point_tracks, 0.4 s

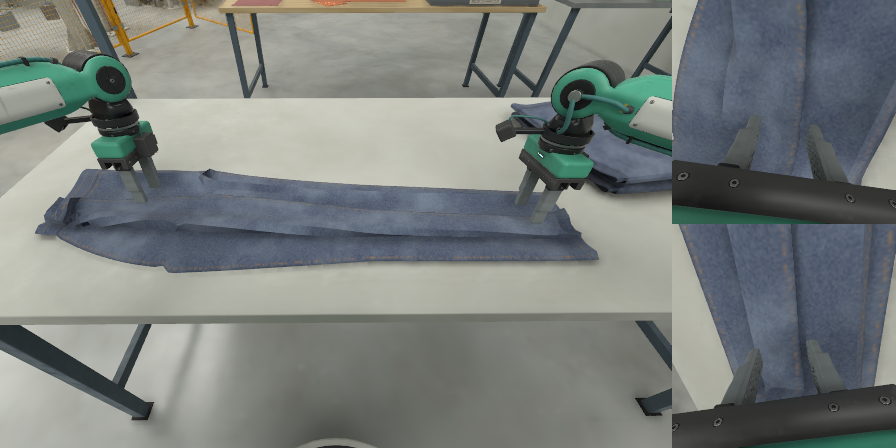R 362 -31 569, 0 78 62, -1 -62 78, 47. L -380 -70 613, 0 79 61, -1 -61 79, 47. Base. Head 0 46. Camera 1240, 0 -69 -72
0: (558.2, 146.3, 0.495)
1: (538.4, 217.5, 0.543)
2: (520.4, 196.7, 0.595)
10: (120.5, 130.1, 0.539)
11: (153.7, 180.0, 0.640)
12: (137.6, 197.5, 0.587)
base: (0.000, 0.000, 0.000)
head: (0.000, 0.800)

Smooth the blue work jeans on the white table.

0: (554.2, 154.9, 0.504)
1: (534.1, 223.4, 0.555)
2: (517.1, 201.9, 0.606)
10: (123.4, 138.6, 0.548)
11: (156.4, 185.0, 0.650)
12: (141.2, 203.7, 0.599)
